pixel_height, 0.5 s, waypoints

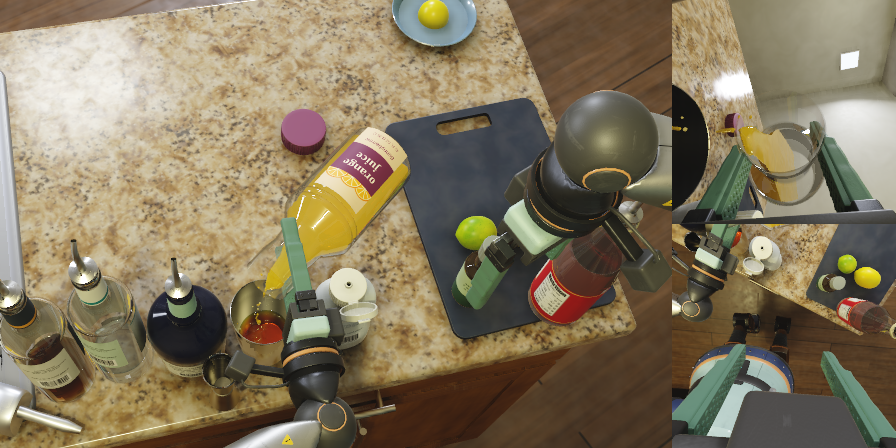R 221 715 306, 0 100 0, 82 0 57, 80. L 13 934 427, -20 9 98, 8 -99 11, 54. Camera 1132, 7 90 44, 100 -8 0

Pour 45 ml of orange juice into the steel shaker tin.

R515270417 L286241200502500498490
